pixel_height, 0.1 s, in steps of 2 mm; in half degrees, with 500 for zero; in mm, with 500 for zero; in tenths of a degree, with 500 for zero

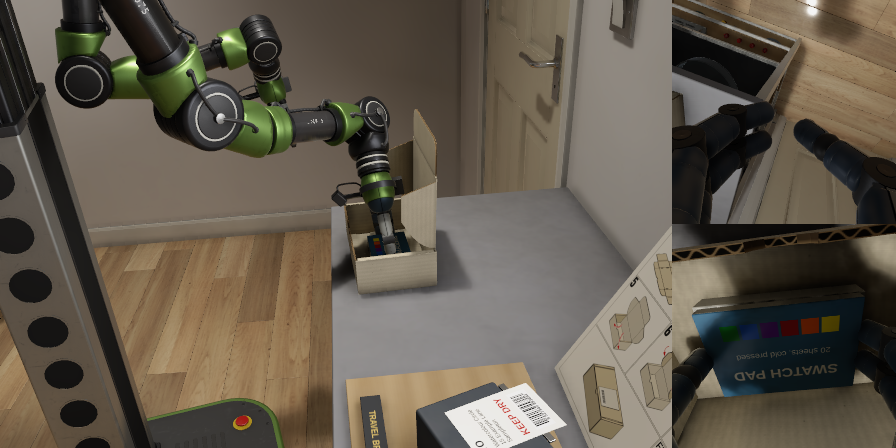R 46 609 1037, 12 99 2, -6 -1 100, 100, tips 0 -59 145, 12 57 147, -12 58 146. L -155 492 1328, 16 98 -14, -23 17 96, 14, tips 0 16 146, 12 -15 147, -12 -16 147. Base. Camera 1423, -4 47 88, 100 9 0

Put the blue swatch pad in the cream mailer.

R387244407500500500487t500499500i500500501m500499500 L285139466500500500499t500500500i500500500m500500500 B500500500
